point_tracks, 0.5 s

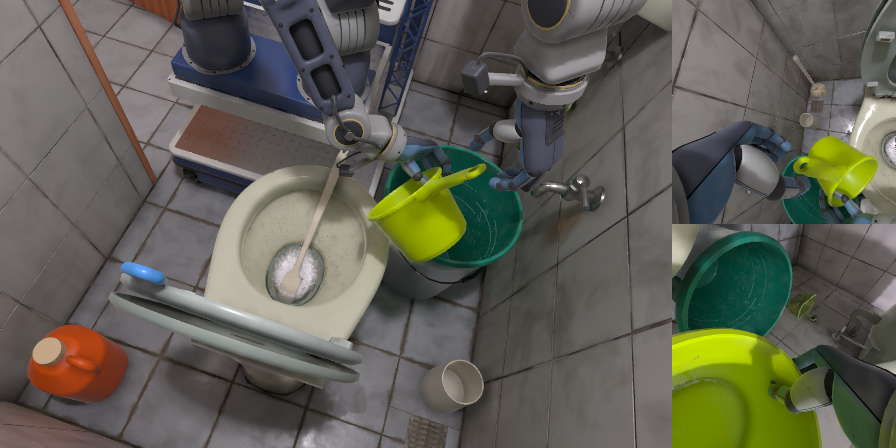R 185 -67 762, 59 80 10, 61 -53 59, 0, tips 14 35 103, 18 44 105, 4 41 104, -10 36 98. L 192 -76 526, -32 12 94, -55 -83 -8, 37, tips 13 -14 105, 18 -64 105, 4 -64 105, -10 -65 102. Camera 1165, 10 -47 -88
0: (398.9, 131.6, 0.750)
1: (434.7, 188.6, 0.757)
2: (439.8, 183.3, 0.768)
3: (0.014, 0.035, 0.103)
4: (0.018, 0.044, 0.105)
5: (0.004, 0.041, 0.104)
6: (-0.010, 0.036, 0.098)
10: (569.6, 130.9, 0.413)
11: (476.7, 142.3, 0.523)
12: (500.5, 181.2, 0.528)
13: (0.013, -0.014, 0.105)
14: (0.018, -0.064, 0.105)
15: (0.004, -0.064, 0.105)
16: (-0.010, -0.065, 0.102)

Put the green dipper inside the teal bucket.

0: (398.9, 131.5, 0.750)
1: (434.7, 188.5, 0.756)
2: (439.9, 183.2, 0.768)
3: (0.013, 0.057, 0.092)
4: (0.016, 0.025, 0.094)
5: (0.004, 0.039, 0.103)
6: (-0.009, 0.035, 0.097)
10: (526.8, 149.5, 0.463)
11: (453.4, 160.8, 0.574)
12: (469.9, 185.5, 0.578)
13: (0.013, -0.022, 0.105)
14: (0.018, -0.054, 0.105)
15: (0.004, -0.054, 0.105)
16: (-0.010, -0.055, 0.102)
